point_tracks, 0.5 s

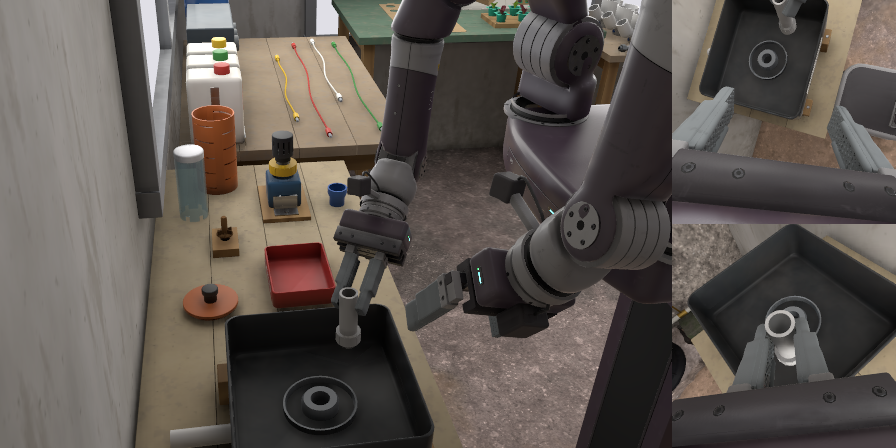R 20 104 947, -33 88 -34, -92 -22 34, 24. L 129 99 738, -41 43 80, 91 13 40, 94. Base. Camera 729, 2 -86 -51
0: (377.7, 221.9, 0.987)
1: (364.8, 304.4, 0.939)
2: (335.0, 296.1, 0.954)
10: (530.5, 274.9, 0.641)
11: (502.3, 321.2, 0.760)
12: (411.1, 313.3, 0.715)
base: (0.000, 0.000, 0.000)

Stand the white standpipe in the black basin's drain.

0: (369.1, 229.2, 0.968)
1: (352.9, 312.9, 0.922)
2: (328.1, 305.9, 0.934)
10: (530.2, 274.9, 0.641)
11: (502.0, 321.3, 0.760)
12: (410.8, 313.3, 0.715)
